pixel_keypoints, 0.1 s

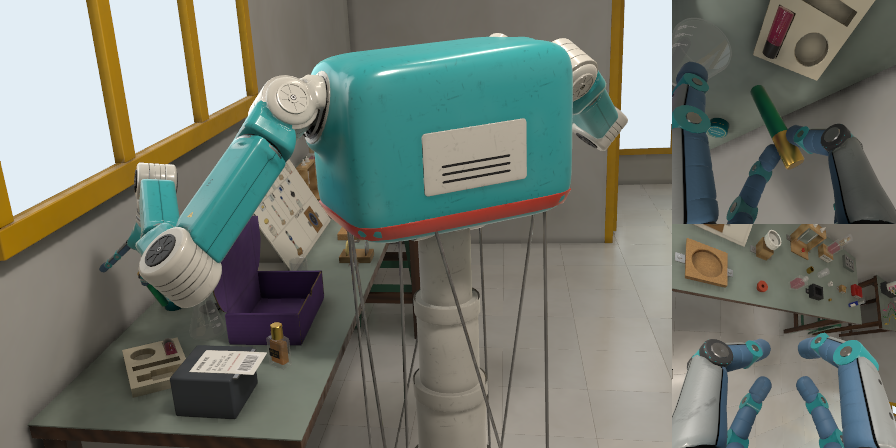R 297 -303 1915, -33 45 83, 76 -39 52, 36, tips 0 -24 123, 25 0 123, 0 25 123, -25 0 123. L -369 103 1459, -21 83 51, -1 52 -85, 11, tips 0 12 122, 80 0 120, 0 -12 123, -84 0 119. Base. Camera 685, -8 -95 -31

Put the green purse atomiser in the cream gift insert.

R637280500606328499623317501t500500500i500500500m500500500r500500500 L309526479309615473308607467t500490495i500500500m500514493r499500500 B500500500
